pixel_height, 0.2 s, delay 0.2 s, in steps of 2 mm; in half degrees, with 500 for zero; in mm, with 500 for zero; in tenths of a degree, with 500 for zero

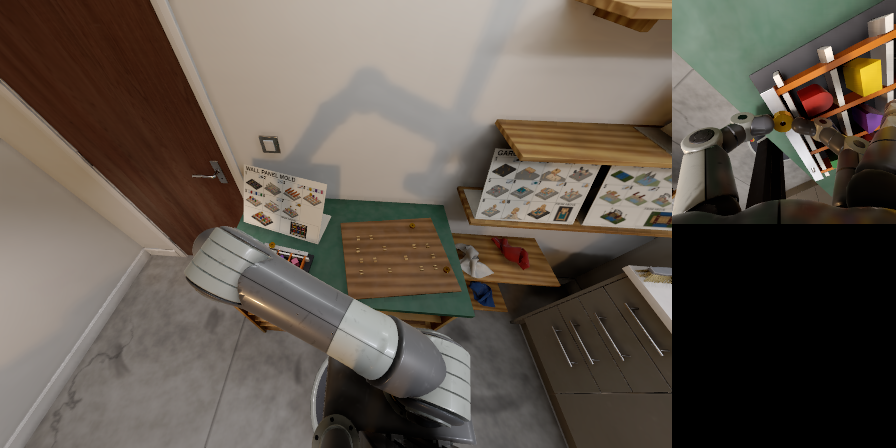R -330 877 388, 4 100 4, 68 -6 73, 20, tips 0 -24 157, 30 126 156, 0 20 159, -30 126 156. Base. Camera 1791, 0 79 61, 100 0 0

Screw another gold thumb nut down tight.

R256277457500530500485t500514493i500500500m500479489r500500500 B500500500
